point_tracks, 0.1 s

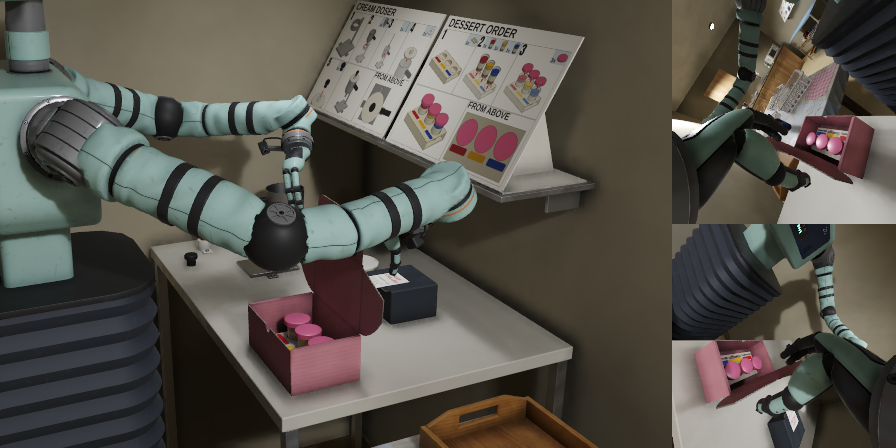R 62 58 1393, -10 80 59, -80 -42 43, 62, tips 12 1 104, 18 76 105, 3 77 105. L -75 -39 1665, 17 98 7, 8 -8 99, 59, tips 12 -4 105, 18 -75 105, 4 -75 105. Base. Camera 765, 1 -94 -33
0: (382.7, 198.5, 1.322)
1: (393.6, 269.3, 1.375)
2: (352.7, 247.5, 1.411)
3: (0.012, 0.001, 0.104)
4: (0.018, 0.076, 0.105)
5: (0.003, 0.077, 0.105)
10: (286.4, 142.8, 1.657)
11: (299.2, 202.1, 1.704)
12: (294.3, 204.3, 1.625)
13: (0.012, -0.004, 0.105)
14: (0.018, -0.075, 0.105)
15: (0.004, -0.075, 0.105)
base: (0.000, 0.000, 0.000)

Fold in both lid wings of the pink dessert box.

0: (383.3, 201.1, 1.327)
1: (393.6, 271.8, 1.379)
2: (352.9, 249.9, 1.414)
10: (287.7, 145.6, 1.658)
11: (300.2, 204.8, 1.705)
12: (295.4, 207.3, 1.626)
13: (0.012, -0.003, 0.105)
14: (0.018, -0.076, 0.105)
